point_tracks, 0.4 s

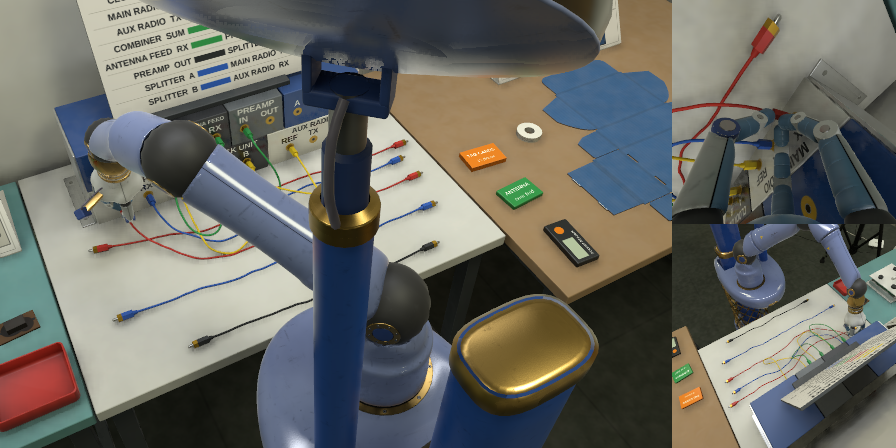R -421 -39 1348, -19 39 90, -45 -85 27, 6, tips 0 -21 149, 5 -2 143, -6 0 143. Base. Camera 1024, 2 -68 -73
0: (115.1, 175.7, 1.240)
1: (123.4, 208.7, 1.345)
2: (118.6, 197.7, 1.352)
3: (0.000, -0.021, 0.149)
4: (0.005, -0.002, 0.143)
5: (-0.006, 0.000, 0.143)
base: (0.000, 0.000, 0.000)

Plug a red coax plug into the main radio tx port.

0: (114.8, 173.9, 1.240)
1: (120.9, 201.5, 1.348)
2: (117.0, 192.4, 1.352)
3: (0.000, -0.007, 0.143)
4: (0.000, 0.000, 0.141)
5: (-0.002, 0.001, 0.142)
